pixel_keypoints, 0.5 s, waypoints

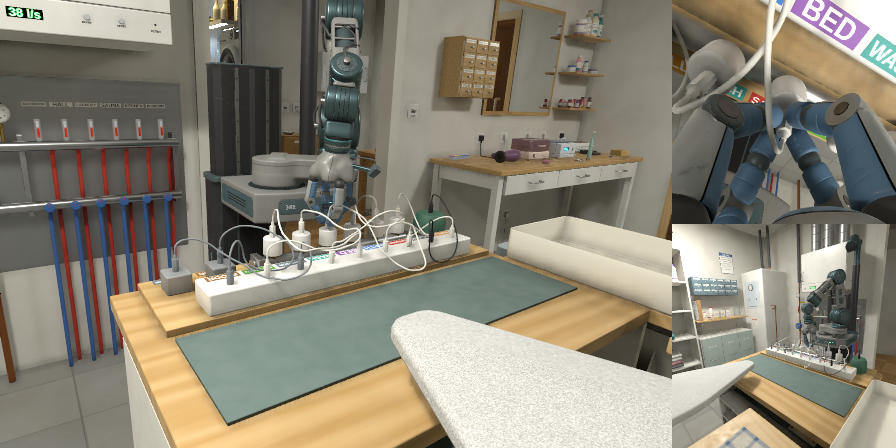R -17 -17 1055, -11 92 38, -95 2 -32, 11, tips 0 -15 158, 15 0 158, 0 15 158, -15 0 158. Base. Camera 1180, 4 -96 -28

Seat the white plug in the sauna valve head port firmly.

R498415500496488498488488502t500515493i479500489m500479489r521500489 B500500500
